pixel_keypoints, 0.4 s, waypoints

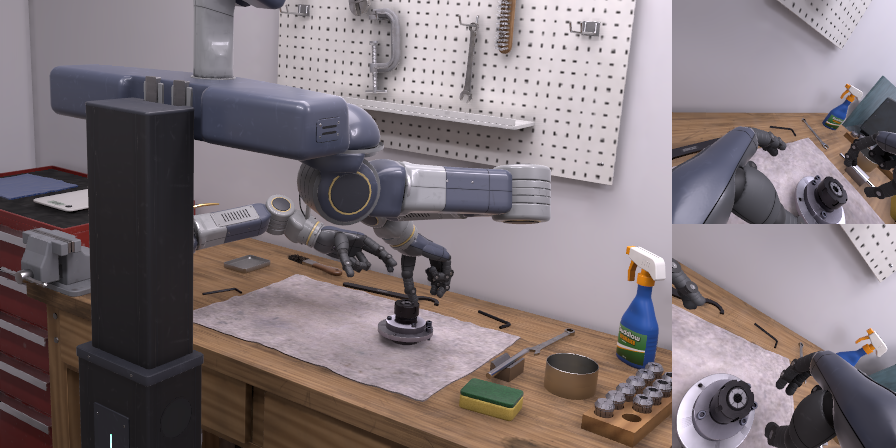R 175 135 1703, 8 96 26, 83 -21 51, 41, tips 15 19 124, 24 74 126, 6 75 125, -10 40 66, -22 39 59. L 72 93 1837, 49 66 -57, -81 11 -57, 93, tips 15 7 124, 24 -101 125, 7 -101 125, -10 -40 66, -22 -39 59. Base. Camera 677, 4 -97 -26

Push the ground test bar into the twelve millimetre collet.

R597526470605619473613604477t500508499i499495499m500495499r500500499l501500500 L505508500511570500554559500t500500500m500500500r500500500l500500500 B500500500
